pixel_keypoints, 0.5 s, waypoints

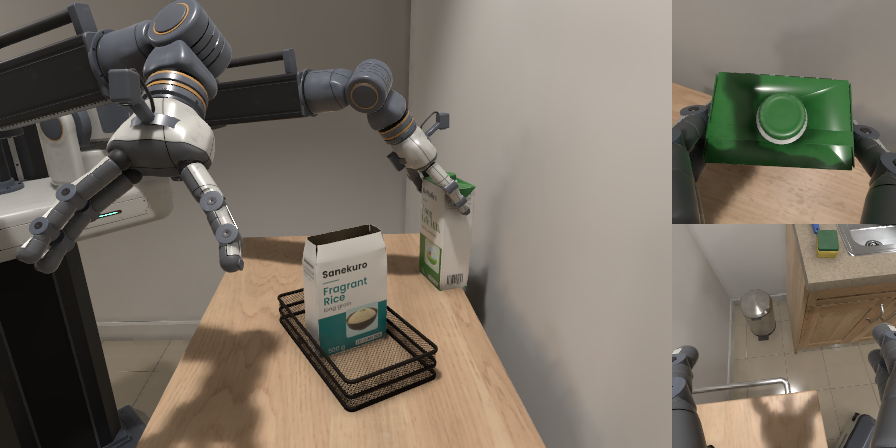R -165 27 376, -5 89 -45, -100 -1 8, 126, tips 0 -82 142, 12 80 143, -12 80 143. L 196 -48 824, 59 68 43, 28 32 -90, 92, tips 0 54 147, 12 -55 148, -12 -55 148. Camera 1292, -3 -94 -35

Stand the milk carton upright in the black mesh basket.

Rt500500500i500500500m500500500 L573385502625474498593448504t500500498i500499498m500499498
